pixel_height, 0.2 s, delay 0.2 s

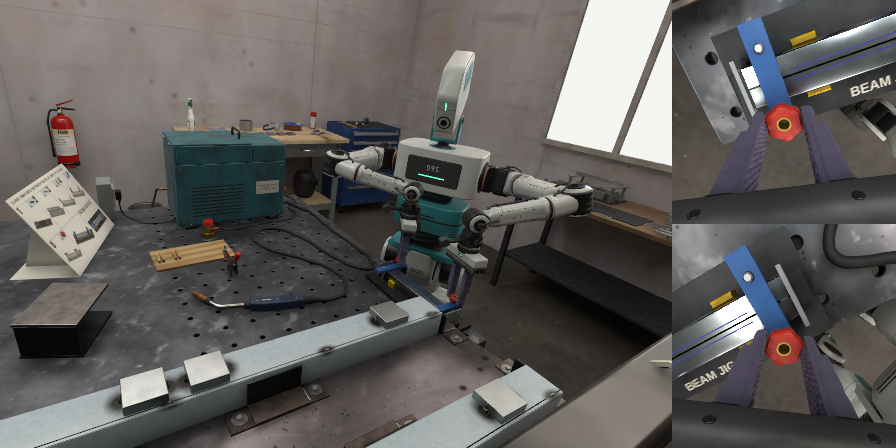R 300 632 1221, 0 100 0, 10 0 100, 37. L 435 631 994, 0 100 -1, -34 1 94, 37. Base. Camera 719, 4 39 92, 100 -10 0

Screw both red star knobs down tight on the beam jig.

R400258089500467500513 L455296088500466500515 B500500500
